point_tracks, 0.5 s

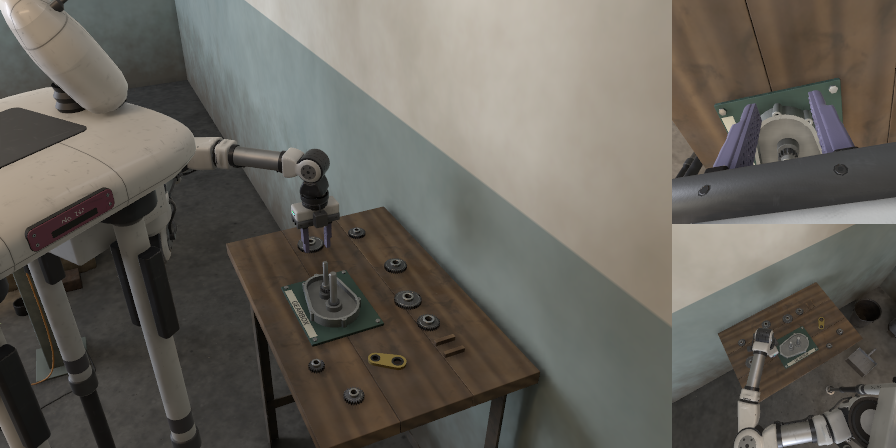R -49 52 1566, 2 85 53, 92 -22 31, 46. Base. Camera 976, -3 -85 -53
0: (314.0, 202.8, 1.503)
1: (303.7, 246.5, 1.556)
2: (327.9, 240.6, 1.576)
base: (0.000, 0.000, 0.000)

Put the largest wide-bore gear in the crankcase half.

0: (307.0, 191.5, 1.620)
1: (297.5, 232.6, 1.673)
2: (319.9, 227.1, 1.695)
